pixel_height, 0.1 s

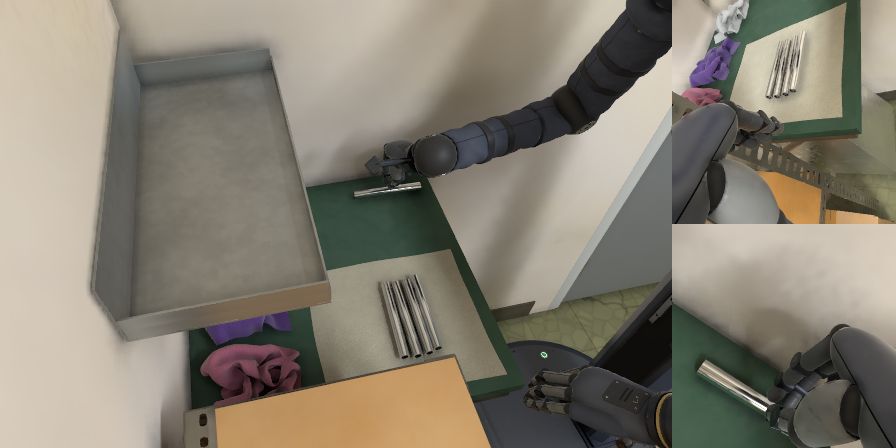R 112 765 762, -8 99 11, -23 -12 97, 0, tips 15 39 124, 21 55 126, 4 55 126, -13 54 121, -28 56 109. L 320 675 235, 0 100 0, 69 0 -73, 96, tips 15 12 123, 21 -106 124, 4 -106 125, -13 -107 122, -28 -104 102. Camera 818, 0 76 64, 100 1 0

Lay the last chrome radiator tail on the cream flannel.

R389181050498501499506t500495500i500504500m500504500r500505500l500506500
